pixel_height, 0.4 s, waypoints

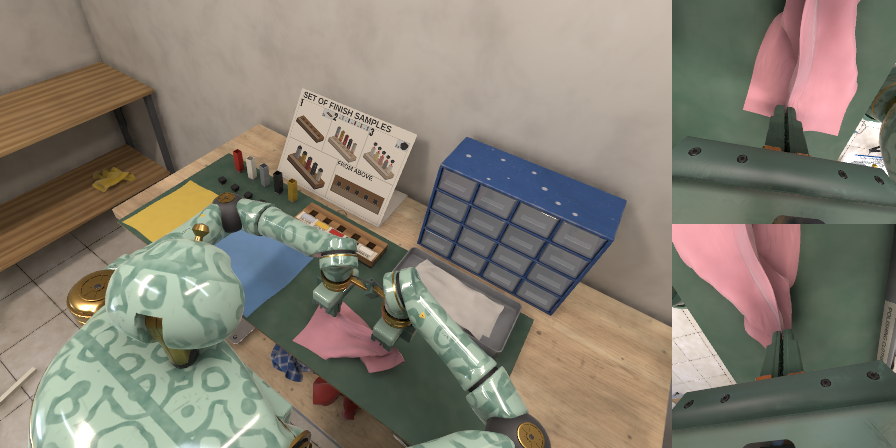R 158 819 422, 1 100 0, 61 0 79, 2. L 35 828 510, 1 100 0, -61 0 -79, 2. Base. Camera 884, 3 72 69, 100 -5 0

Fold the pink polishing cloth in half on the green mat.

R385333112500501501501 L329298105500500500501 B500500500
